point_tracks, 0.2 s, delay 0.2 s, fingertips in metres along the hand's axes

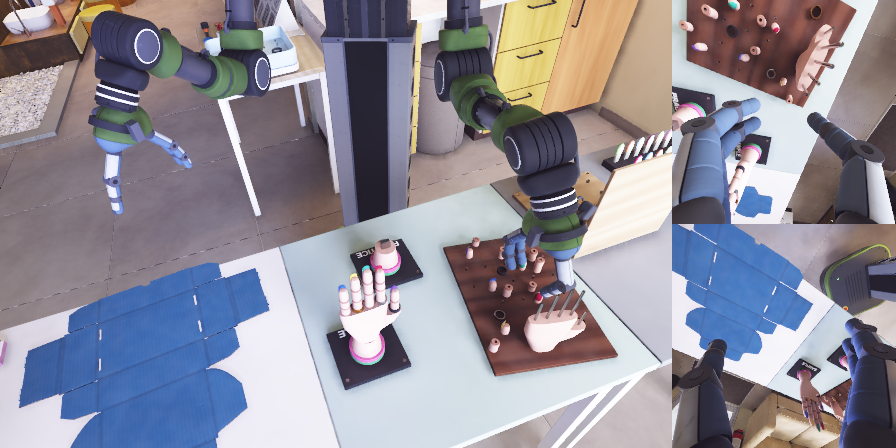R -333 -77 741, 9 70 71, 56 -63 54, 126, tips 0 -75 146, 12 74 147, -12 74 147. L 330 85 691, 8 67 73, 41 65 -64, 51, tips 0 35 145, 12 -34 146, -12 -33 147. Base. Camera 792, -10 -70 -71
0: (119.6, 122.6, 0.656)
1: (116.3, 204.7, 0.702)
2: (181.5, 158.4, 0.781)
3 thumb: (0.000, -0.075, 0.146)
4 index: (0.012, 0.074, 0.147)
5 middle: (-0.012, 0.074, 0.147)
10: (552.6, 225.8, 0.603)
11: (546.3, 289.4, 0.668)
12: (515.9, 258.6, 0.714)
13 thumb: (0.000, 0.035, 0.145)
14 index: (0.012, -0.034, 0.146)
15 middle: (-0.012, -0.033, 0.147)
base: (0.000, 0.000, 0.000)

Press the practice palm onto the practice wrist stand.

0: (119.6, 122.6, 0.656)
1: (116.4, 204.8, 0.702)
2: (181.6, 158.4, 0.781)
10: (582.4, 261.6, 0.637)
11: (573.3, 319.4, 0.701)
12: (544.1, 287.5, 0.748)
14 index: (0.012, -0.033, 0.146)
